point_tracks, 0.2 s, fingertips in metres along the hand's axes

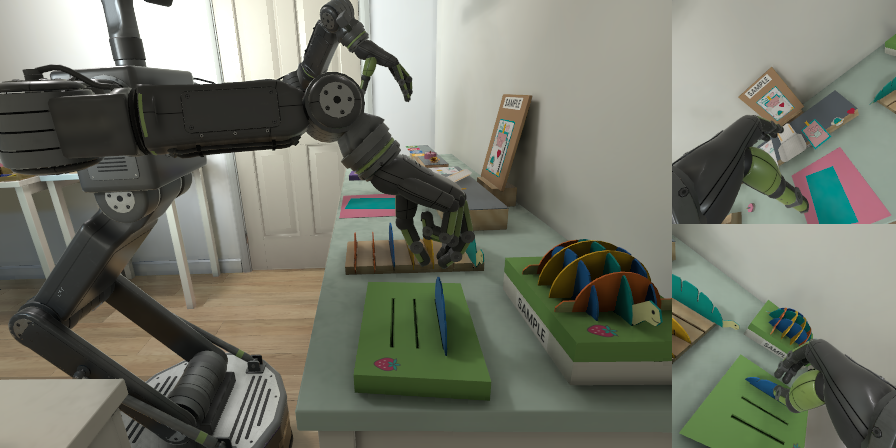R 124 40 496, 13 94 31, 98 -8 -17, 8, tips 14 35 124, 24 59 125, 6 59 125, -10 41 61, -22 40 54. L 118 -313 963, 6 94 33, -100 4 8, 96, tips 15 12 123, 21 -106 124, 4 -106 125, -13 -107 122, -28 -104 102. Camera 312, -7 -94 -33
0: (426.9, 161.3, 0.458)
1: (421.0, 255.1, 0.498)
2: (443.6, 253.6, 0.493)
3 thumb: (0.014, 0.035, 0.124)
4 index: (0.024, 0.059, 0.125)
5 middle: (0.006, 0.059, 0.125)
6 ring: (-0.010, 0.041, 0.061)
7 little: (-0.022, 0.040, 0.054)
10: (381.3, 44.1, 0.924)
11: (359.1, 98.5, 0.968)
12: (406.1, 95.4, 0.958)
13 thumb: (0.015, 0.012, 0.123)
14 index: (0.021, -0.106, 0.124)
15 middle: (0.004, -0.106, 0.125)
16 ring: (-0.013, -0.107, 0.122)
17 little: (-0.028, -0.104, 0.102)

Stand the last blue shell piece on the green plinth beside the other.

0: (412.4, 150.3, 0.507)
1: (408.1, 236.6, 0.547)
2: (429.2, 234.8, 0.542)
3 thumb: (0.015, 0.035, 0.124)
5 middle: (0.006, 0.060, 0.125)
6 ring: (-0.010, 0.041, 0.062)
7 little: (-0.021, 0.040, 0.058)
10: (381.4, 44.2, 0.924)
11: (359.2, 98.5, 0.968)
12: (406.2, 95.5, 0.959)
